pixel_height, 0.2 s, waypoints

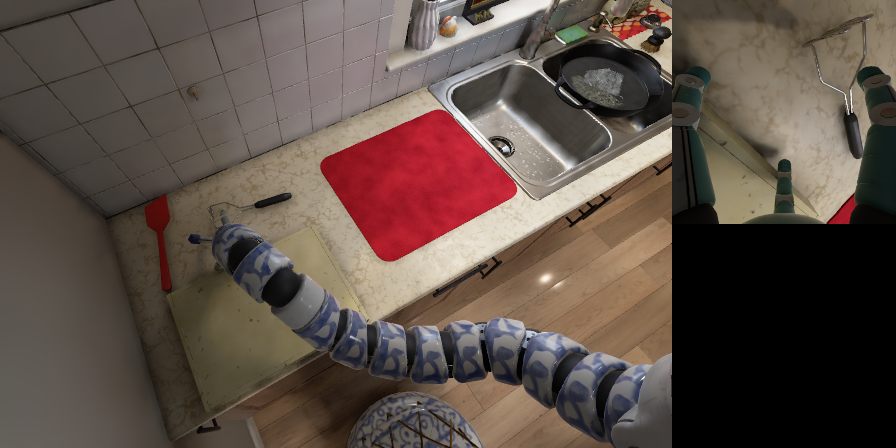R -269 874 410, -23 87 42, 55 -24 80, 142, tips 0 -82 147, 71 41 147, -70 41 147. Camera 916, 0 88 47, 100 0 0

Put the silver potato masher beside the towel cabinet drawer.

R240252038491500496500i500500500m499499500
